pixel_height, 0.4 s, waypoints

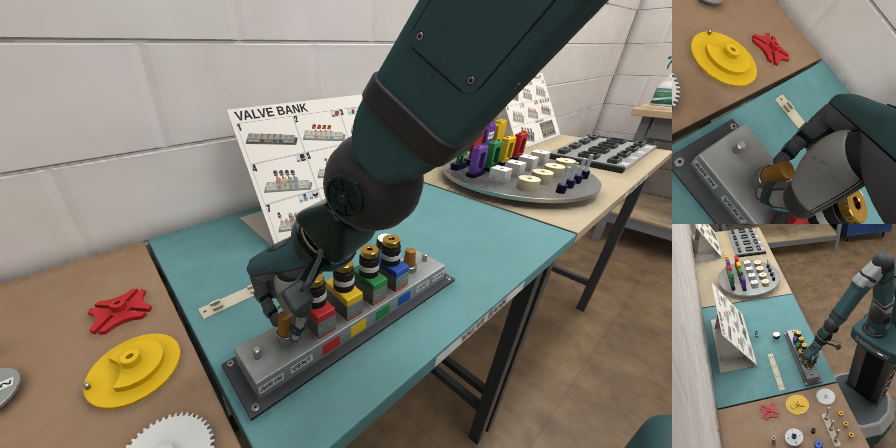R -70 295 288, 0 100 0, -78 1 63, 11, tips 17 27 124, 15 62 125, 7 45 69. Base. Camera 360, -1 47 88, 100 2 0

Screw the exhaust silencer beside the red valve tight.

R283322065500500500494t485505500i515496500m500500499 B500500500
